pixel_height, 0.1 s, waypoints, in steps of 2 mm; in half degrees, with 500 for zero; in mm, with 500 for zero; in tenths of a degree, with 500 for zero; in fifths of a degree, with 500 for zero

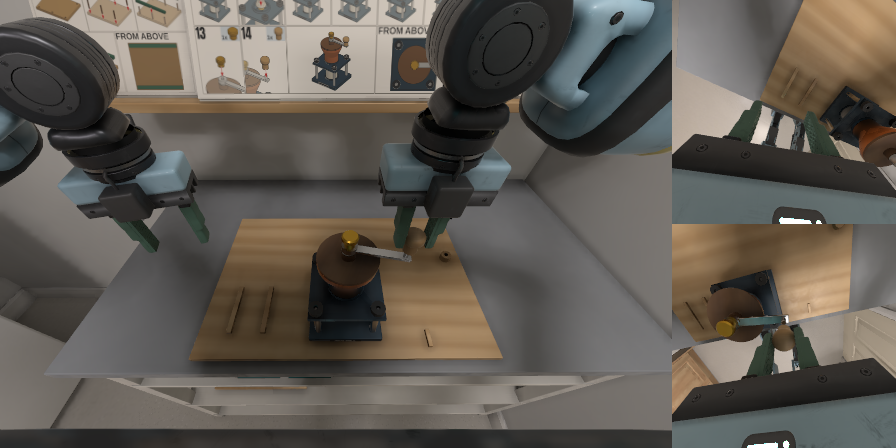R 103 238 208, 0 100 0, 100 0 0, 28. L -232 264 230, 0 100 0, 97 0 25, 60. Base. Head 0 46. Camera 1350, 0 72 70, 100 0 0

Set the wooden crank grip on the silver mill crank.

R412235552500500500472 L176237543500500500500 B500500500 E500499
